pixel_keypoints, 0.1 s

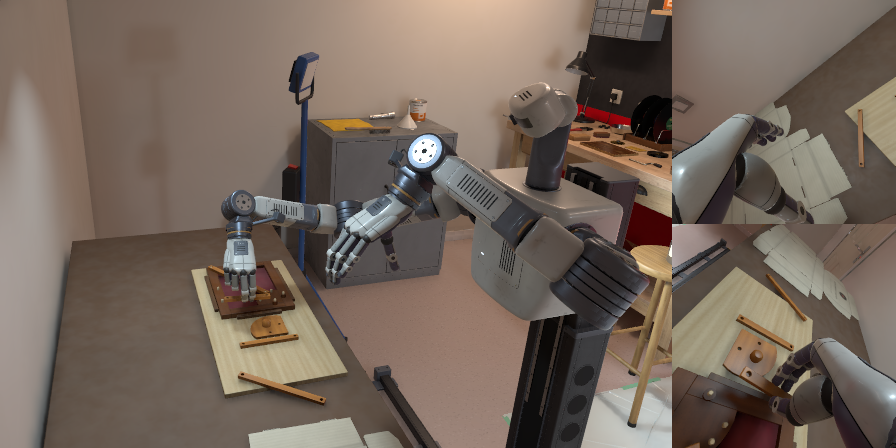R -220 174 1454, -4 93 37, 19 37 -91, 11, tips 15 32 125, 24 58 126, 7 58 126, -10 41 62, -21 39 56. L 49 77 1021, -4 92 38, 94 -9 33, 96, tips 15 12 123, 21 -106 124, 4 -106 125, -13 -107 122, -28 -104 102. Base. Camera 1651, 4 -92 -38

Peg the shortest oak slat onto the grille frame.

R405531525406592521406598528t500505498i499497499m500498499r500500500l500500500 L531468500 B500500500
